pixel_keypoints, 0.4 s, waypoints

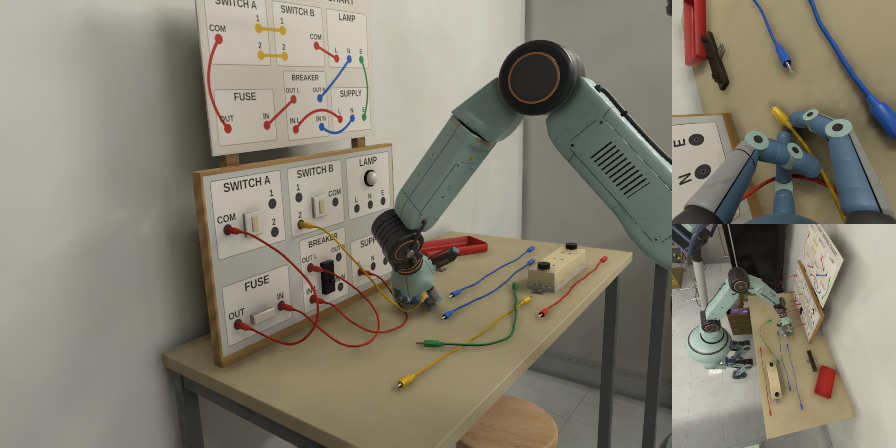R 185 155 1137, 30 54 79, -22 84 -49, 26, tips 0 28 102, 15 8 146, -15 9 146. Base. Camera 425, -6 -98 -21

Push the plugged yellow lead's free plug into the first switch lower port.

R573576502586596503582629501t500500499i501506502m500505502
